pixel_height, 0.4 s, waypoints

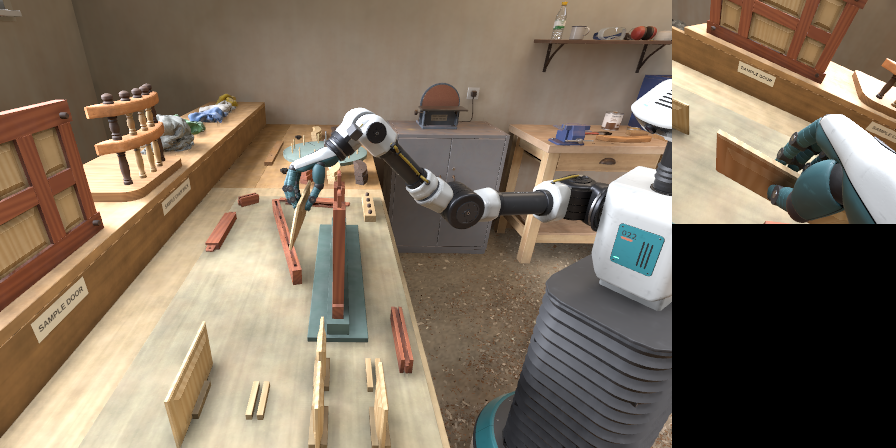R -75 342 793, -16 94 -31, -99 -16 1, 11, tips 15 33 125, 22 59 125, 4 59 125, -13 58 122, -26 56 109. Base. Camera 598, 0 44 90, 100 -1 0

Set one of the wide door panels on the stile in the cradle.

R320208212497504485489t498525490i498487496m500495498r501497499l501498499 B500500500
